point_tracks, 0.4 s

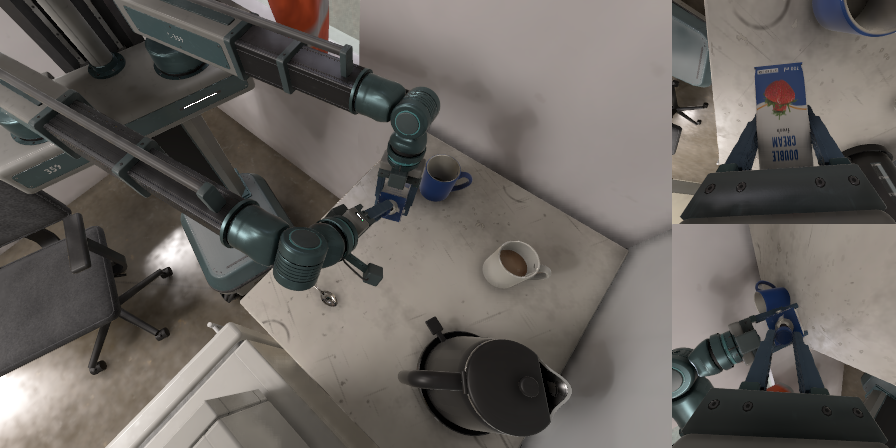R 86 -24 597, 56 -29 77, -53 59 61, 26. L 127 -41 700, -1 59 81, 94 29 -19, 54. Camera 1585, -6 -42 -90
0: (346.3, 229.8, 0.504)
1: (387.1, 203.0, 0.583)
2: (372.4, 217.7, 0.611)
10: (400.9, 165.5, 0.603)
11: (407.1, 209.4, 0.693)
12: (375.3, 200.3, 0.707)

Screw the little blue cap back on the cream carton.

0: (347.0, 225.8, 0.510)
1: (387.8, 203.1, 0.590)
2: (375.0, 216.1, 0.614)
10: (400.9, 165.7, 0.603)
11: (406.5, 209.3, 0.693)
12: (375.9, 200.6, 0.707)
